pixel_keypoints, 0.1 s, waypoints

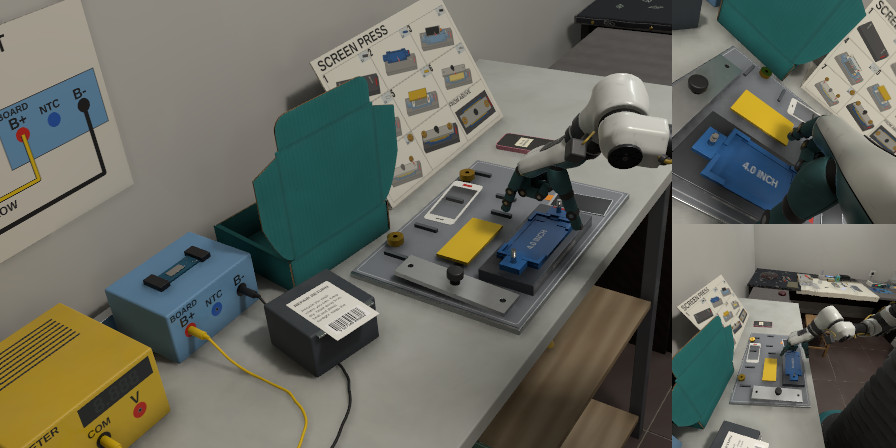R 319 -16 1263, 11 85 52, -79 -25 56, 72, tips 15 -12 123, 15 106 124, 7 43 75, -10 40 66, -21 39 59. Base. Camera 771, -12 -84 -53

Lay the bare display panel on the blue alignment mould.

R701379504725488509676475499t500509502i499485500m500500500r500500500l500500498 B500500500
